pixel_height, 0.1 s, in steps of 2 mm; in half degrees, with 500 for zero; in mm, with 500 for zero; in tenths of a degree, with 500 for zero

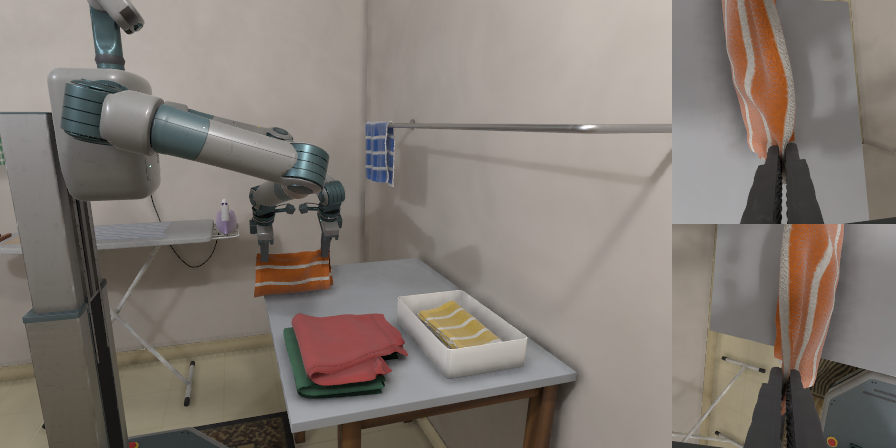R -243 442 1321, -11 89 45, 21 46 -86, 6. L -43 442 1371, -11 88 45, -21 -47 86, 5. Base. Camera 1392, 0 24 97, 100 0 0

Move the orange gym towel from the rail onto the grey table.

R264268459504500502499 L325263459503500500497 B500500500
